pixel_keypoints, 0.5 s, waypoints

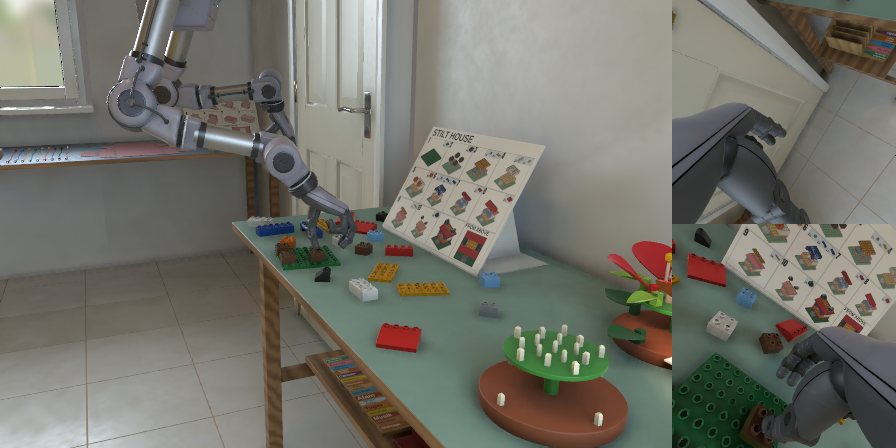R -15 41 1317, 0 96 27, 96 -7 28, 45, tips 15 17 125, 23 76 125, 5 76 125, -11 41 66, -27 38 60. L -209 -236 1934, -49 77 41, -87 -42 -26, 96, tips 15 12 123, 26 -105 124, 5 -106 125, -16 -106 122, -39 -101 104. Base. Camera 428, 0 -97 -26

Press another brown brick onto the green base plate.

R491459505478539506503535504t500500499i500500500m500500500r500500500l500500500 L452345500419379500451403500l500499499
